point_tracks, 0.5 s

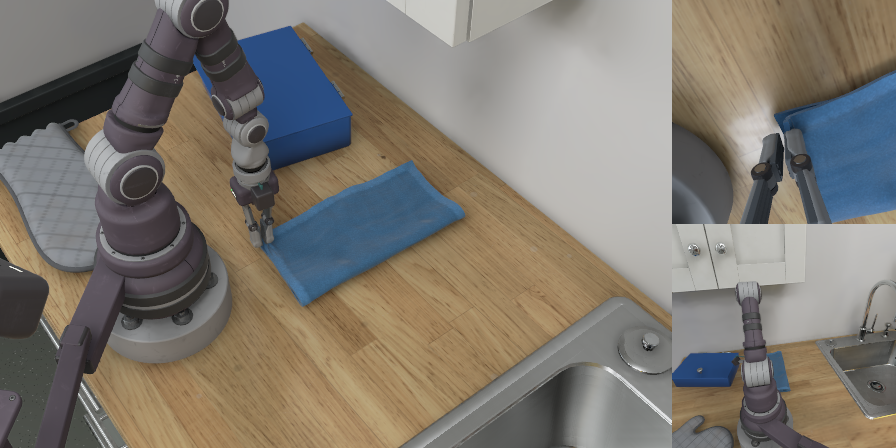R -98 12 1167, 3 67 74, 89 -35 28, 3. Camera 902, -3 -67 -74
0: (250.9, 166.3, 1.079)
1: (252.1, 235.3, 1.164)
2: (268.2, 229.1, 1.171)

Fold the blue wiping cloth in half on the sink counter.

0: (251.1, 167.2, 1.080)
1: (242.1, 239.9, 1.161)
2: (277.9, 226.3, 1.176)
